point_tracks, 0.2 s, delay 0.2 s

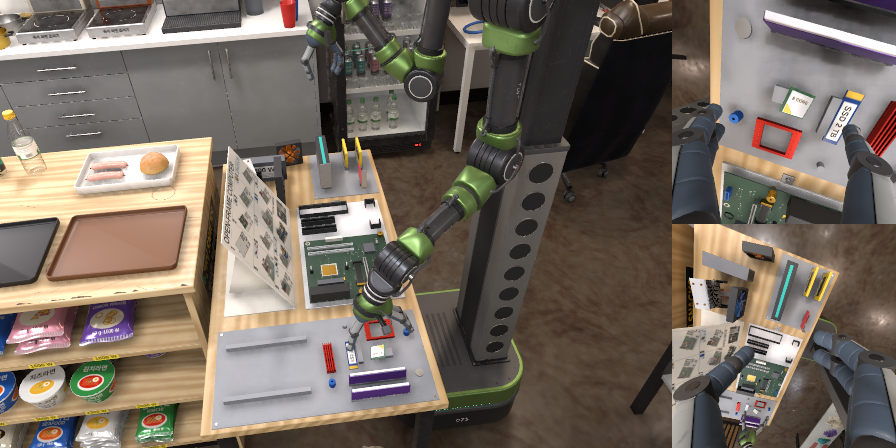R -38 -454 1538, 4 75 65, 86 -36 36, 65, tips 0 -42 145, 12 40 146, -12 40 146. L 105 267 1240, 19 71 67, -94 33 -8, 126, tips 0 75 146, 12 -74 147, -12 -74 146. Base. Camera 1068, -4 -75 -65
0: (319.9, 30.5, 1.459)
1: (309.8, 74.3, 1.523)
2: (334.7, 67.1, 1.553)
3: (0.000, -0.042, 0.145)
4: (0.012, 0.040, 0.146)
5: (-0.012, 0.040, 0.146)
10: (371.2, 303.6, 1.159)
11: (350.1, 344.7, 1.234)
12: (406.7, 323.3, 1.246)
13: (0.000, 0.075, 0.146)
14: (0.012, -0.074, 0.147)
15: (-0.012, -0.074, 0.146)
base: (0.000, 0.000, 0.000)

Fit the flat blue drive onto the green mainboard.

0: (319.9, 30.5, 1.459)
1: (309.7, 74.3, 1.523)
2: (334.7, 67.1, 1.553)
4: (0.012, 0.041, 0.147)
5: (-0.012, 0.041, 0.147)
10: (371.3, 305.4, 1.162)
11: (350.0, 345.9, 1.238)
12: (406.5, 324.7, 1.250)
13: (0.000, 0.075, 0.145)
14: (0.012, -0.074, 0.146)
